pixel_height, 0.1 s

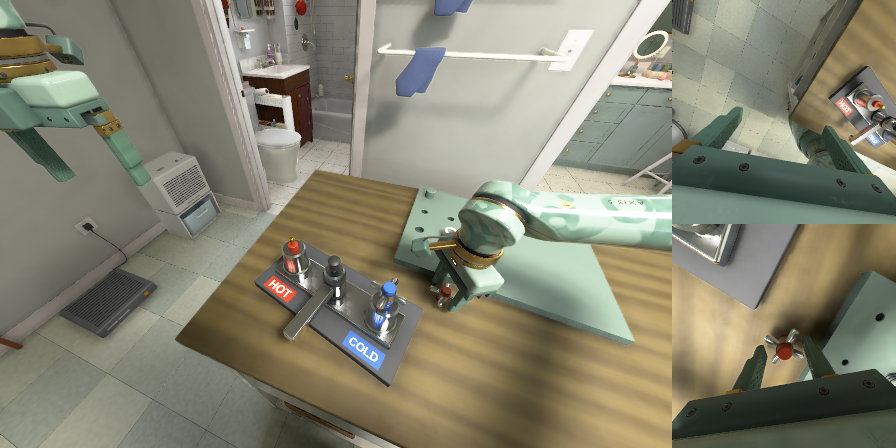R 222 410 235, 0 100 0, -17 0 99, 50. L -339 168 284, 0 100 0, 100 0 -8, 110. Base. Camera 440, 0 69 73, 100 0 0

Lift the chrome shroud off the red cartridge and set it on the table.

R451282063500500500500 L099173272500500500500 B500500500
